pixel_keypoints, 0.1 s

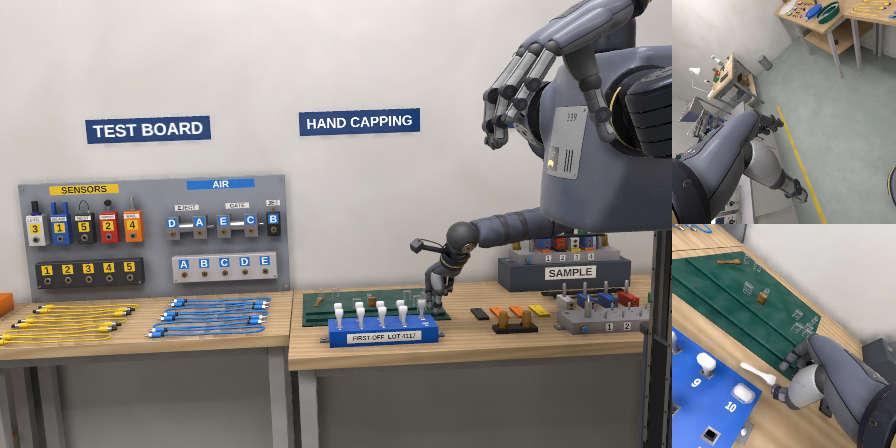R 242 206 1512, -7 99 15, -18 -16 97, 14, tips 15 26 124, 16 66 126, 6 44 74, -10 40 66, -22 39 60. L 220 -93 624, 4 99 17, 100 -4 4, 96, tips 15 12 123, 21 -106 124, 4 -106 125, -13 -107 122, -28 -104 102. Base. Camera 505, -4 -99 -17

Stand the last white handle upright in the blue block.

R600552500597625503593621498t500500501i500500500m500500500r500500500l500500500 L714182500 B500500500
